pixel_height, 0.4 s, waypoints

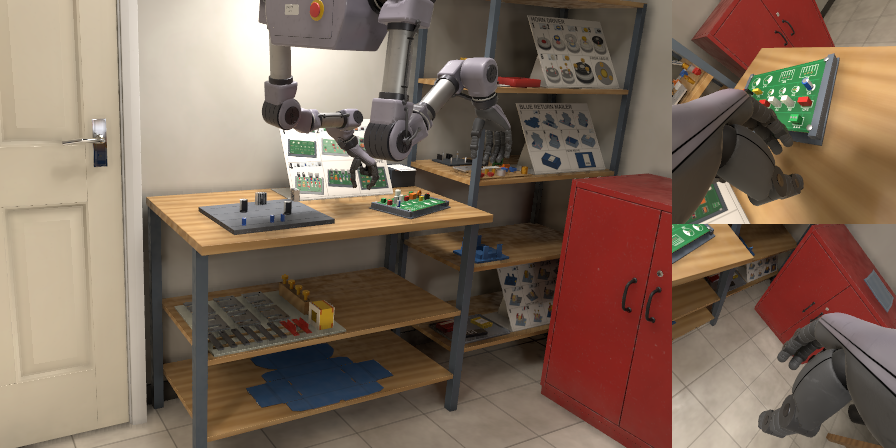R 402 281 1735, -11 98 -18, 69 21 69, 60, tips 15 9 125, 24 84 126, 5 84 125, -14 85 122, -36 84 110. L 118 486 2231, -6 100 5, -100 -5 -5, 33, tips 15 -23 125, 23 -71 125, 5 -71 125, -11 -40 66, -27 -38 59. Base. Camera 564, 2 27 96, 100 -6 0

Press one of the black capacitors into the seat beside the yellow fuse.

R481155283500500500501t500500500i500500500m500499500r500501500l500500500 L326189068500547507501t500500500i500500500r500500500l500500500 B500500500
